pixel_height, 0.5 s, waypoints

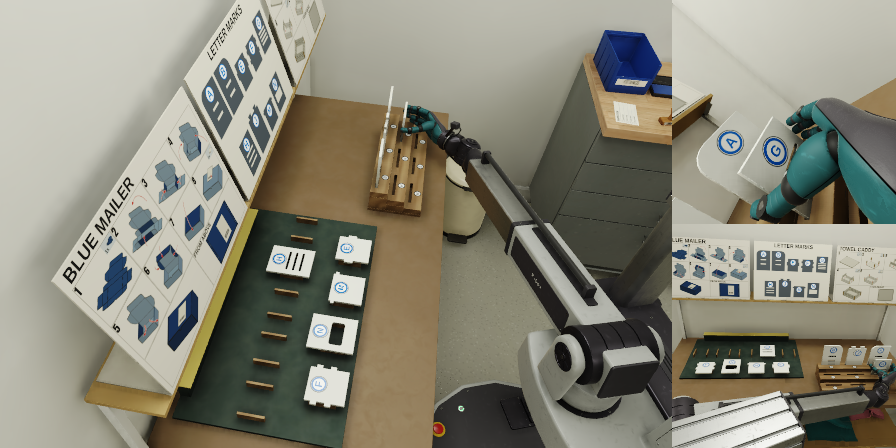R 257 1024 1379, -99 1 17, 17 -1 99, 93, tips 15 -10 122, 21 106 117, 4 106 122, -12 106 119, -29 102 98. Base. Camera 1139, 2 75 67, 100 -3 0

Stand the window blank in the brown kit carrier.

R423125144493500463500t500500500i500498501m500500500r500500500l500500500 B500500500
